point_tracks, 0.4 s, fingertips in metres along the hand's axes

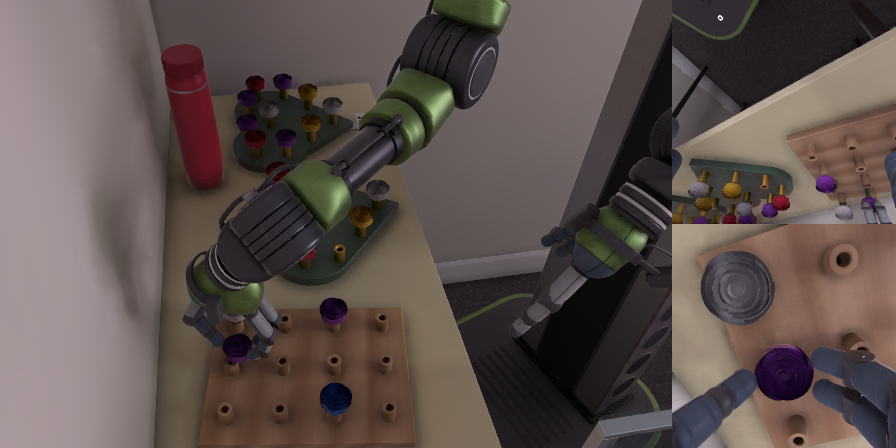R -130 152 795, 0 70 71, 98 13 -13, 35, tips 0 -26 145, 12 26 146, -12 25 146. L 249 71 743, -36 48 80, -51 61 -61, 126, tips 0 75 145, 12 -74 147, -12 -74 147. Base. Camera 744, 0 -70 -71
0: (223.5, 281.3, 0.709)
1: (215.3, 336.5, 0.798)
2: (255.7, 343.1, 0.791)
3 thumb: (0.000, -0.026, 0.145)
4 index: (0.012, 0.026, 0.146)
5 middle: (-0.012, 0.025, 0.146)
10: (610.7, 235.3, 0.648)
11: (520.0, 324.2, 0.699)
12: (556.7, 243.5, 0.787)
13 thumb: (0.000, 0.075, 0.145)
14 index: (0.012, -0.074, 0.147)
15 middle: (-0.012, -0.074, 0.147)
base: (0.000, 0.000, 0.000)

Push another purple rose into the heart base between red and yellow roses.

0: (224.5, 288.2, 0.719)
1: (223.3, 343.3, 0.806)
2: (248.9, 347.5, 0.802)
3 thumb: (0.000, -0.021, 0.144)
4 index: (0.012, 0.021, 0.145)
5 middle: (-0.012, 0.021, 0.145)
10: (610.8, 235.1, 0.648)
11: (520.0, 324.0, 0.699)
12: (556.8, 243.4, 0.788)
